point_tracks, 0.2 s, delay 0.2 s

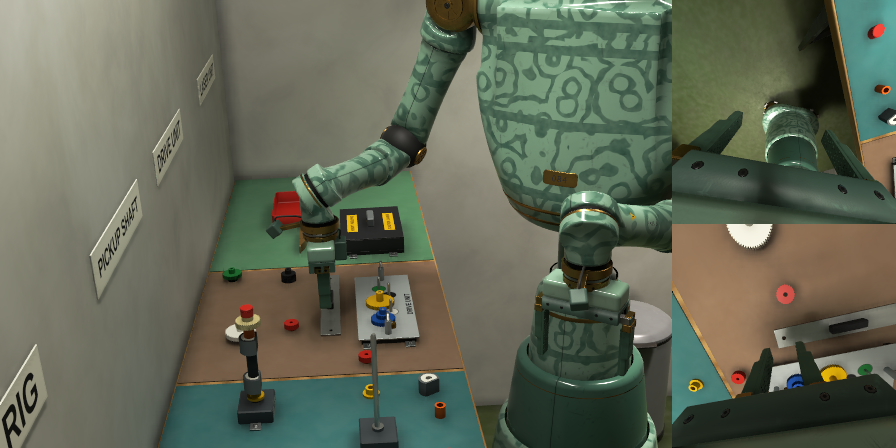R -20 134 1625, 6 93 37, -1 -37 93, 33. L 360 192 1291, 6 92 38, -82 -17 54, 110. Base. Camera 808, -6 -92 -38
0: (319.6, 235.6, 1.580)
1: (324.3, 302.0, 1.600)
2: (324.3, 289.2, 1.649)
10: (584.9, 280.3, 1.246)
11: (538.7, 343.2, 1.326)
12: (625.2, 365.6, 1.256)
base: (0.000, 0.000, 0.000)

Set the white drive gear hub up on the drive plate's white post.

0: (265.9, 242.8, 1.581)
1: (270.6, 310.2, 1.598)
2: (272.7, 295.2, 1.653)
10: (585.1, 280.3, 1.246)
11: (538.9, 343.2, 1.326)
12: (625.4, 365.6, 1.256)
